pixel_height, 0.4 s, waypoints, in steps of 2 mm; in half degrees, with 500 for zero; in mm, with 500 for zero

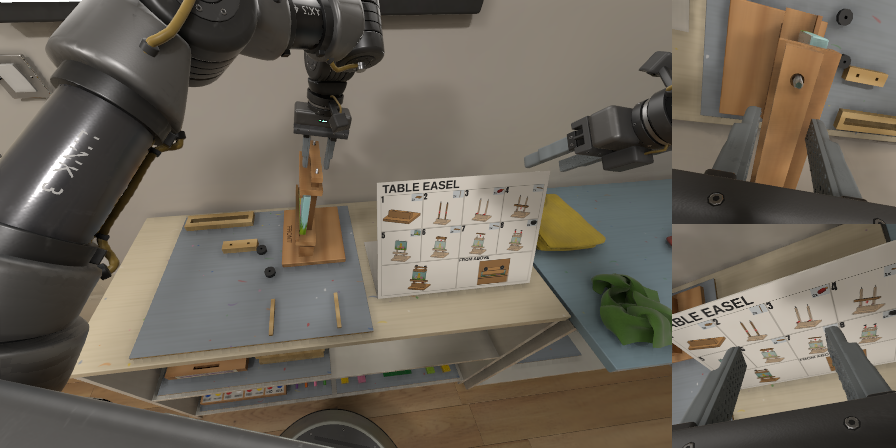R 370 246 378, -21 80 56, 98 18 11, 65. L -46 327 502, -18 98 -3, -98 -18 -11, 38. Camera 1380, 0 73 68, 100 0 0

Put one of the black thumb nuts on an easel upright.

R550161567499500500500 L309137556498513497500
